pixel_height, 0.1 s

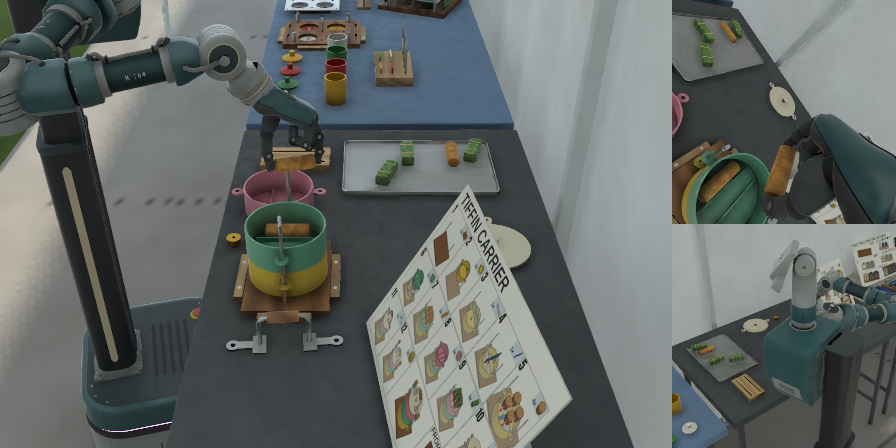R -77 632 1083, 2 99 -13, 96 2 29, 44, tips 14 6 124, 15 85 126, 6 45 63, -10 43 56, -22 41 51. Base. Camera 867, -1 58 82, 100 1 0

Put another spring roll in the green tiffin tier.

R285184210497517500486t500509500i501491500m500500500r500500500l500500500 B500500500
